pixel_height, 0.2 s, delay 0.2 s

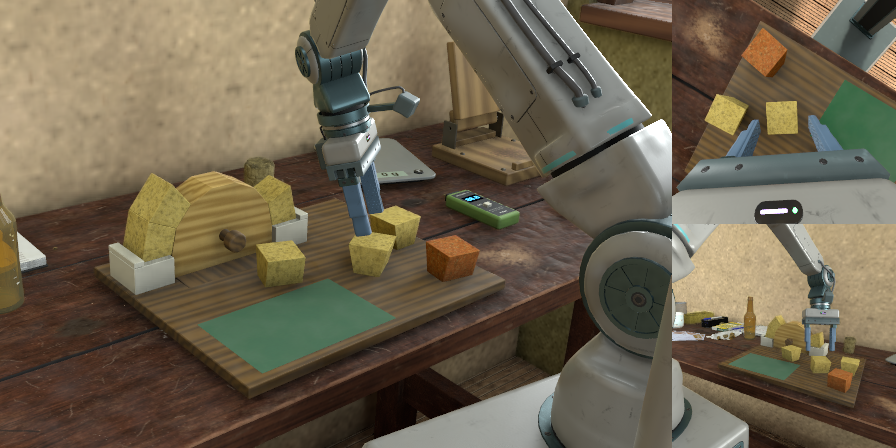R 65 471 1102, 28 96 -7, -25 0 -97, 69. Camera 569, 2 40 91, 100 -5 0

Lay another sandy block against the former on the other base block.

R373219090499503501500
